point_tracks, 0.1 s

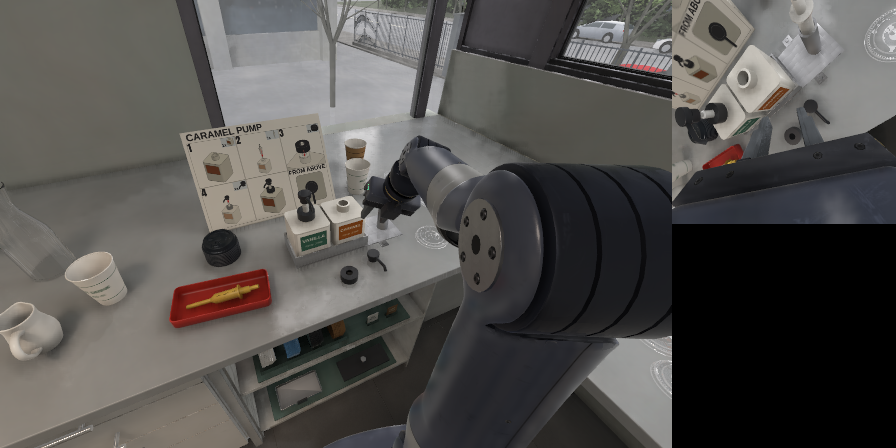R 91 -21 682, -26 38 88, 96 22 19, 38. Base. Head -10 40. Camera 590, 0 -77 -64
0: (395.8, 190.0, 0.576)
1: (361.7, 211.6, 0.677)
2: (384.4, 217.2, 0.688)
base: (0.000, 0.000, 0.000)
head: (-0.174, 0.699)

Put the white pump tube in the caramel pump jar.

0: (411.8, 188.9, 0.586)
1: (376.0, 208.5, 0.689)
2: (398.1, 210.8, 0.703)
